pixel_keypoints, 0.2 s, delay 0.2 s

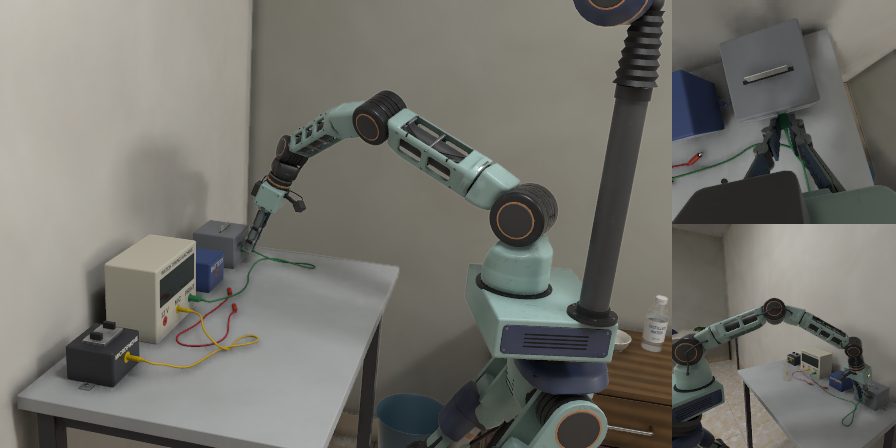R -224 51 1960, -42 83 36, 23 -29 93, 15. Base. Camera 727, 6 -95 -31

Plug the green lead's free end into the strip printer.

R427470499406529501409524497
